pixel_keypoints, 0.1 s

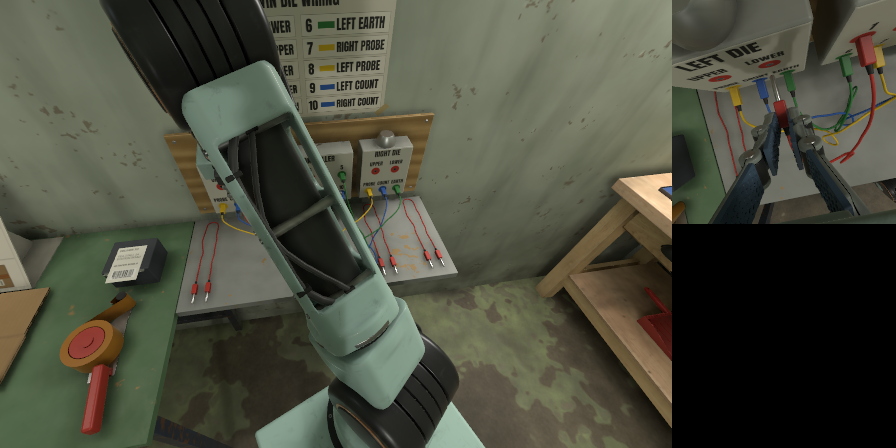R -255 -76 785, -6 42 91, 99 -11 12, 12. Camera 749, 0 -67 -74

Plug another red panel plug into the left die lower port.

R391415507400455507408454505
